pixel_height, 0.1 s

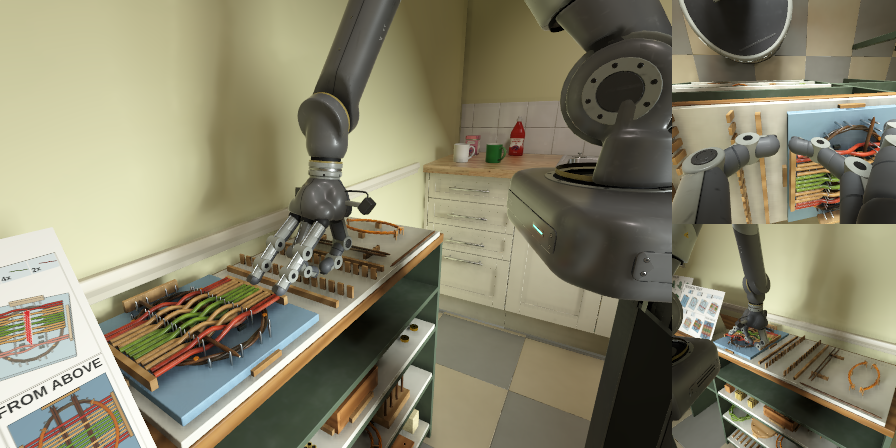R -42 289 601, -10 99 -13, -62 -16 -77, 10, tips 0 -18 158, 30 125 157, 0 16 161, -30 124 157. Base. Camera 390, -1 31 95, 100 4 0

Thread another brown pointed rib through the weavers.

R332262102497499502500t500500500i500499501m500500500r500500500 B500500500
